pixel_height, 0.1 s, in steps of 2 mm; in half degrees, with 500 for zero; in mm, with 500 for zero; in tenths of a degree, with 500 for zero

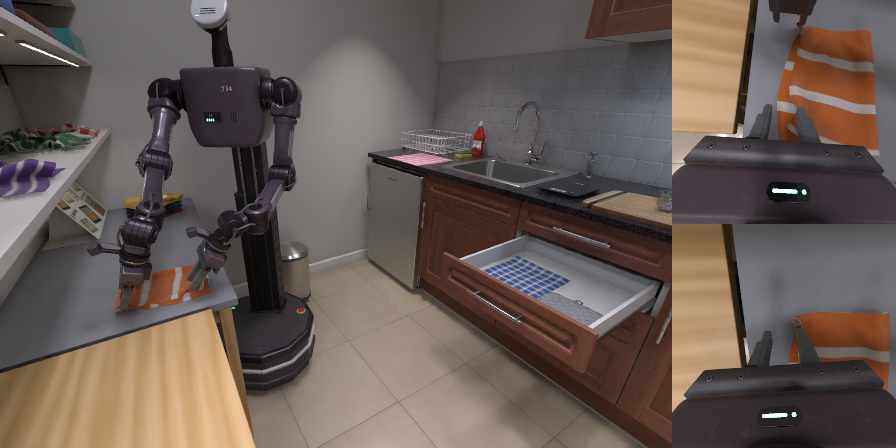R -585 522 728, -39 92 -10, -47 -11 88, 34. L -432 520 811, -59 77 -23, -47 -10 88, 34. Base. Camera 1356, -1 39 92, 100 2 0

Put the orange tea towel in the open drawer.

R123294423500500500500 L191275424
